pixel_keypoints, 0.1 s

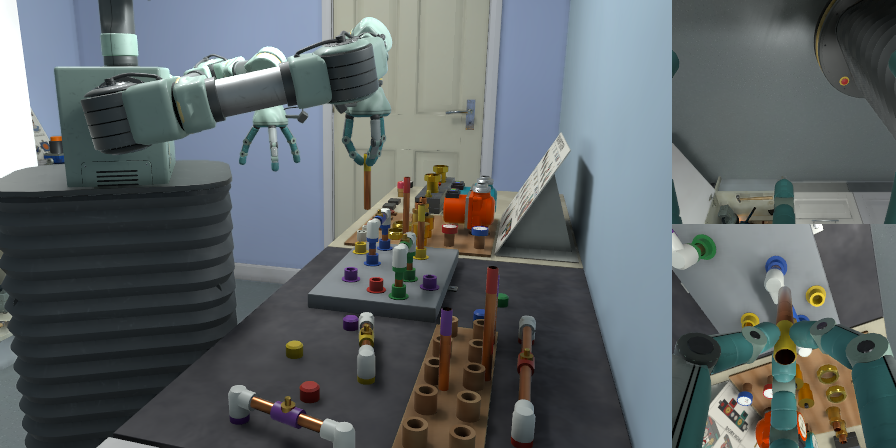R 67 -138 1249, 1 97 25, -33 -23 92, 9, tips 0 -12 146, 11 7 146, -11 6 146. L -166 -162 1526, 0 97 25, 21 24 -95, 142, tips 0 82 147, 71 -41 147, -71 -41 147. Base. Camera 441, 0 -97 -25

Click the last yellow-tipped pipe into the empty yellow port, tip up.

R526336555527419557524417550t500509496i489492494m511494493 L434335500 B500500500
